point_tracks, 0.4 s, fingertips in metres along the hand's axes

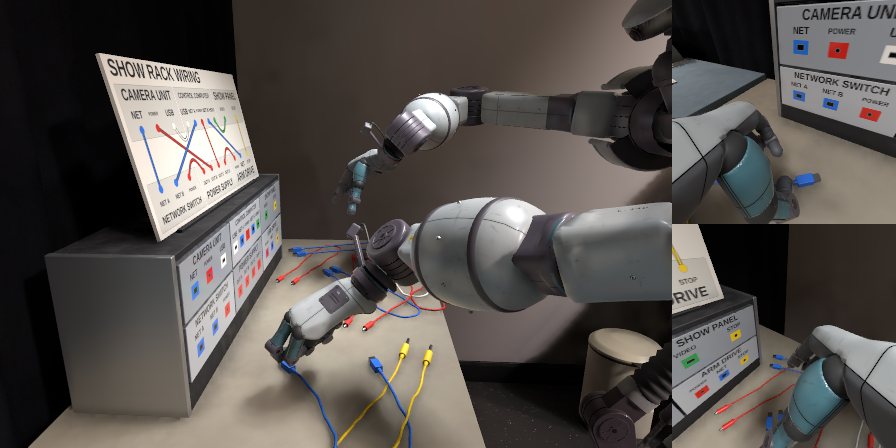R 21 -56 1222, -45 89 10, -28 -25 93, 83, tips 21 -14 152, 22 125 154, 8 55 93. L -65 222 797, -31 76 57, 74 -18 65, 18, tips 24 -31 133, 25 -86 135, 9 -54 93. Base. Camera 1275, -1 -96 -26
0: (363.7, 161.0, 1.210)
1: (349.0, 206.0, 1.174)
2: (337.5, 197.9, 1.270)
3 thumb: (0.021, -0.014, 0.152)
4 index: (0.022, 0.125, 0.154)
5 middle: (0.008, 0.055, 0.093)
10: (317.7, 305.6, 0.729)
11: (306.1, 347.4, 0.810)
12: (288.6, 355.3, 0.785)
13 thumb: (0.024, -0.031, 0.133)
14 index: (0.025, -0.086, 0.135)
15 middle: (0.009, -0.054, 0.093)
base: (0.000, 0.000, 0.000)

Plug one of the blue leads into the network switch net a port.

0: (363.6, 161.1, 1.210)
1: (348.9, 206.0, 1.174)
2: (337.5, 198.0, 1.270)
4 index: (0.022, 0.130, 0.153)
10: (316.3, 306.2, 0.732)
11: (305.3, 348.2, 0.812)
12: (287.9, 355.9, 0.788)
13 thumb: (0.024, -0.032, 0.133)
15 middle: (0.009, -0.054, 0.092)
